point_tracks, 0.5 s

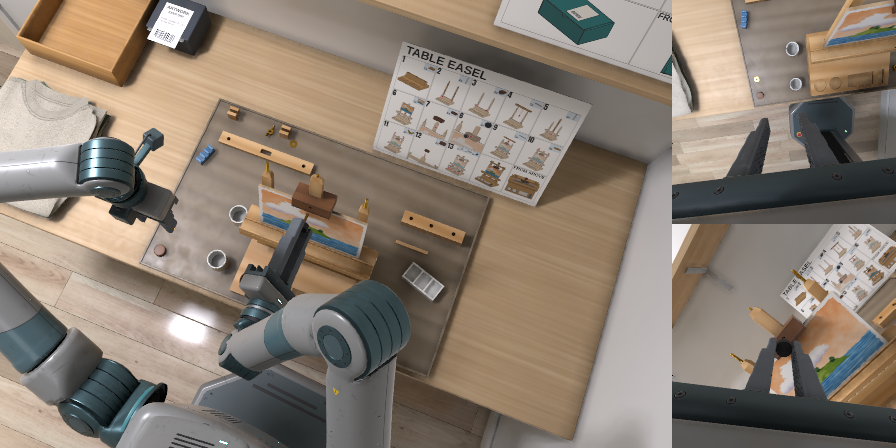R -66 11 1187, 35 -82 46, 40 57 72, 23. L -324 -8 1137, 0 28 96, 93 35 -10, 44. Camera 1455, 0 -28 -96
0: (274.8, 283.4, 1.132)
1: (294.8, 222.2, 1.172)
2: (304.8, 235.2, 1.203)
10: (135.9, 197.5, 1.022)
11: (171.9, 224.8, 1.134)
12: (140.1, 212.4, 1.140)

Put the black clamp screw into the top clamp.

0: (277.4, 276.5, 1.135)
1: (298.4, 217.7, 1.181)
2: (305.8, 228.1, 1.204)
10: (135.9, 197.4, 1.022)
11: (171.9, 224.7, 1.134)
12: (140.2, 212.3, 1.140)
